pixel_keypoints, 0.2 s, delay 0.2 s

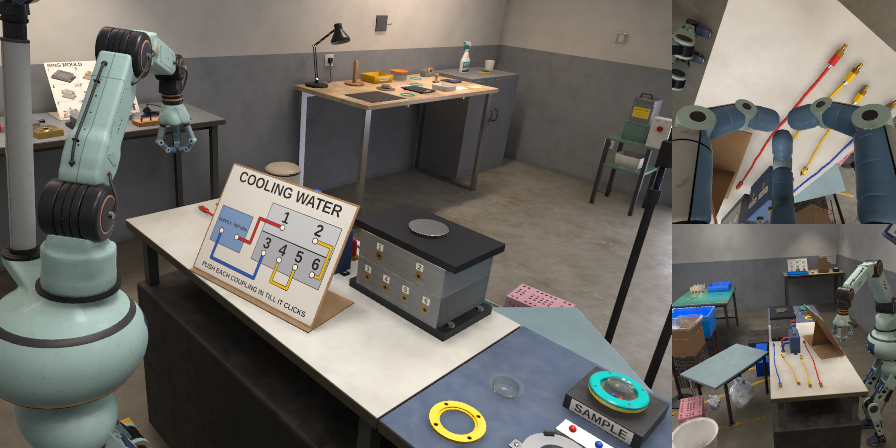R -481 -219 1702, -3 90 44, 72 -29 63, 11, tips 0 -13 133, 12 5 132, -12 6 132. Base. Camera 1612, 7 -91 -40

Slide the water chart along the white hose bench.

R345328469340392463358384477t500485500i514509500m486508500 B500500500
